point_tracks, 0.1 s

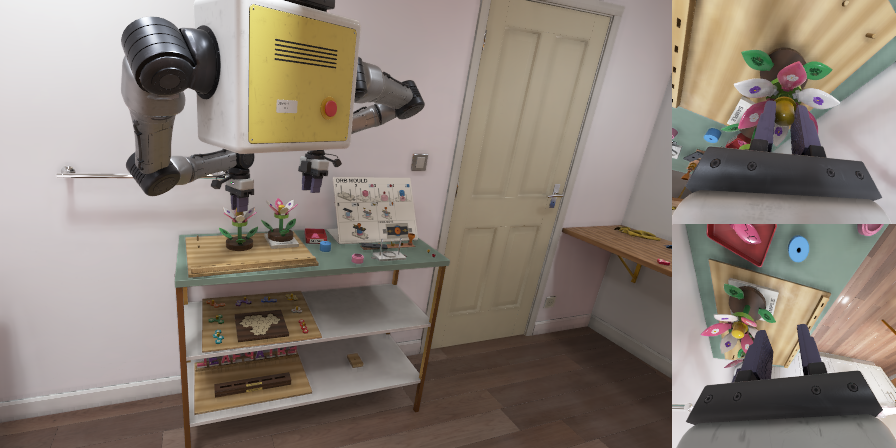R -87 -126 1353, -14 96 24, 74 26 -62, 33. L -331 -59 1329, -8 94 32, -73 -27 63, 22. Base. Camera 1280, 8 -94 -32
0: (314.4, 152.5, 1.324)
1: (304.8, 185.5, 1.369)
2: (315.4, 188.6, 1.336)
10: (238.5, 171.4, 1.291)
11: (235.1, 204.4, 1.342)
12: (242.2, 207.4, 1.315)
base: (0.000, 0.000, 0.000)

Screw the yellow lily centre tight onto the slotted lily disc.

10: (238.5, 172.6, 1.291)
11: (237.0, 206.3, 1.336)
12: (240.3, 207.7, 1.324)
